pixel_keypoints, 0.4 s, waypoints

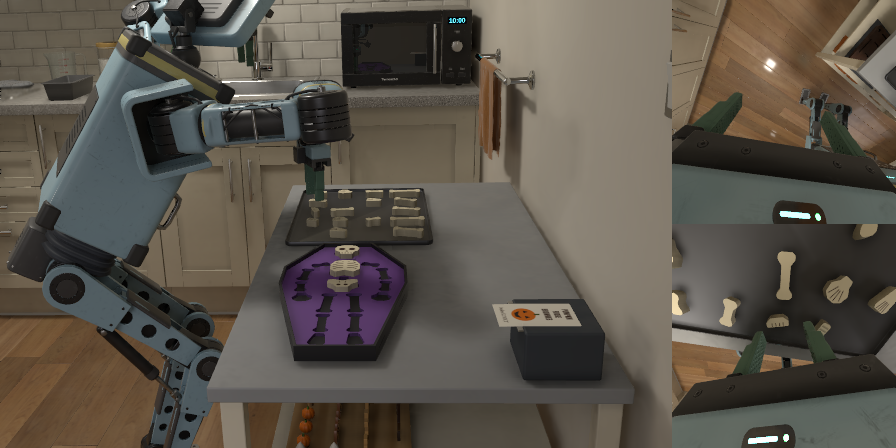R -50 -75 1813, 3 95 31, 35 28 -89, 54. L -269 -487 2272, 3 95 31, 32 29 -90, 110. Base. Camera 555, -3 -95 -31

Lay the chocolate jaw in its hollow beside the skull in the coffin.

R475384508474451509480463508 L407193500 B500500500
